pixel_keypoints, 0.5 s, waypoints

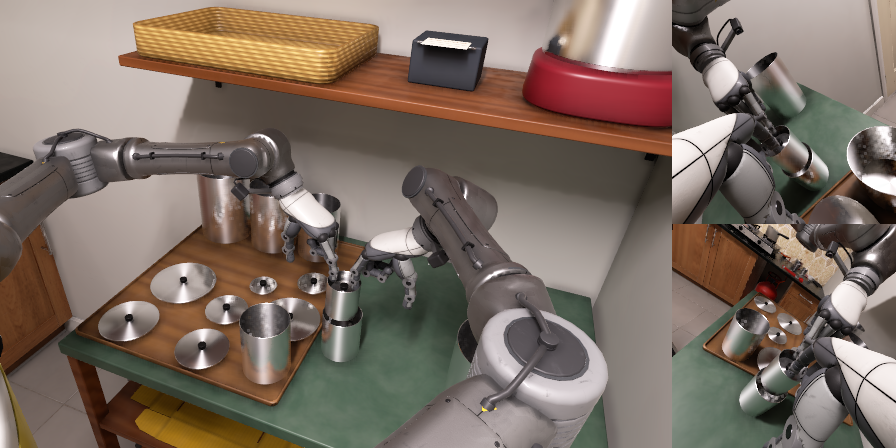R 80 126 860, -5 85 53, -88 -29 38, 56, tips 11 2 134, 16 102 135, 7 47 80, -11 43 71. L -49 81 919, -5 85 53, -87 -29 39, 57, tips 11 -1 134, 16 -102 135, 7 -47 80, -11 -44 71. Base. Camera 733, 5 -85 -52

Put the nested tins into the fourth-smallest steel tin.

R552551525560639527531621520t500500500i502480501m500500500r500500501 L475511527460578522487595529t500500500i501520501m500500500r500500500 B500500500
